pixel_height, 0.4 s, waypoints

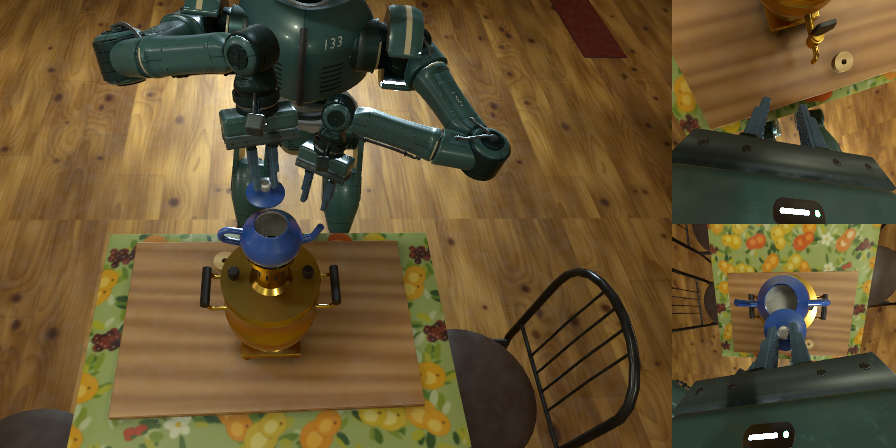R -51 691 618, 11 94 -32, -95 0 -30, 16. L 41 949 801, -16 94 -30, -90 -1 43, 38. Base. Camera 1152, 7 79 61, 100 -9 0

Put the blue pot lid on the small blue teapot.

R267195456499500500484
